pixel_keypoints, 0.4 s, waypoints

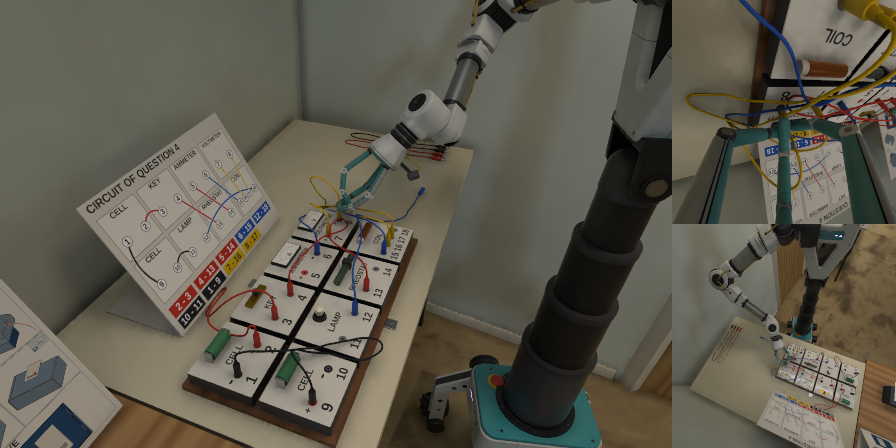R 6 -47 1107, -67 69 26, -41 -7 -91, 12, tips 0 -1 197, 13 7 197, 18 -11 178. Base. Camera 711, 0 -80 -60

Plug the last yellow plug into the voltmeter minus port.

R536420505503474501500473510t500498503i490494496m499500500 B500500500
